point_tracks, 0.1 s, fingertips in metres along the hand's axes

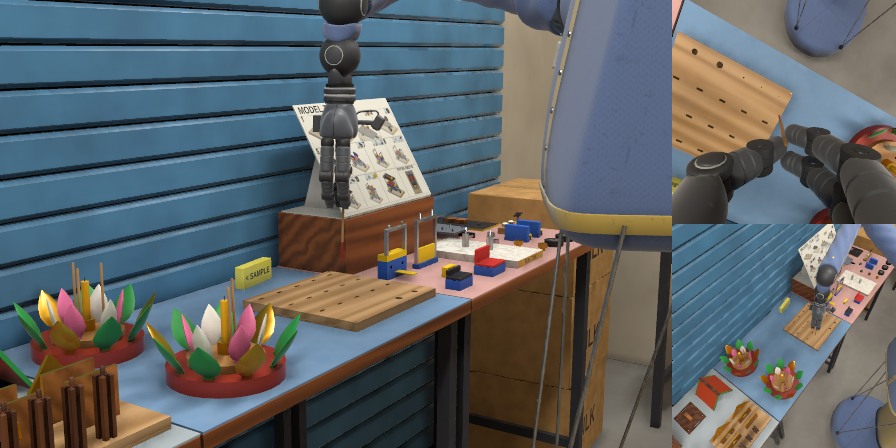R 5 -52 1685, -1 98 18, -19 17 -97, 0, tips 0 -8 176, 15 10 178, -15 7 177. Base. Camera 503, -1 -98 -19
0: (338.3, 132.2, 1.664)
1: (338.6, 194.7, 1.695)
2: (336.7, 196.2, 1.675)
3 thumb: (0.000, -0.008, 0.176)
4 index: (0.015, 0.010, 0.178)
5 middle: (-0.015, 0.007, 0.177)
base: (0.000, 0.000, 0.000)

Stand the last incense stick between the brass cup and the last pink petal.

0: (315.6, 124.8, 1.615)
1: (316.7, 189.5, 1.645)
2: (315.1, 190.9, 1.625)
3 thumb: (0.000, -0.006, 0.176)
4 index: (0.015, 0.006, 0.177)
base: (0.000, 0.000, 0.001)
